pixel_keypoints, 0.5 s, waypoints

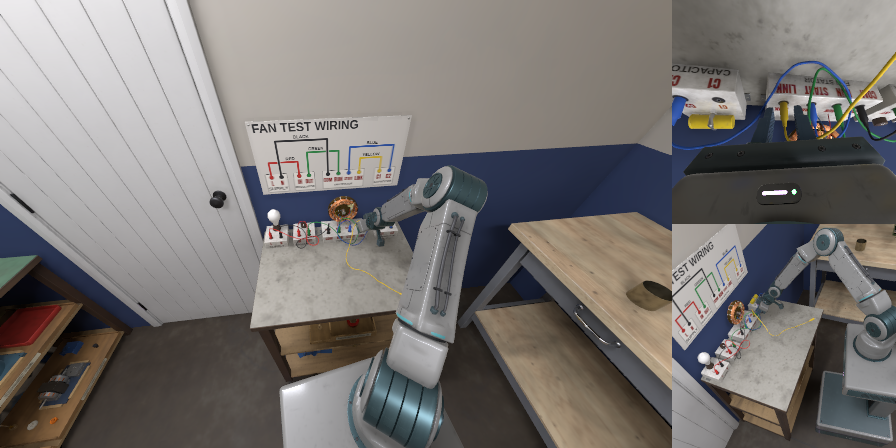R 122 19 1018, -23 20 95, -93 25 -27, 28. Base. Head -16 42. Camera 771, 0 -74 -67

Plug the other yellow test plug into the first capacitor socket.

R545502363546517371535528369 B500500500 E500499
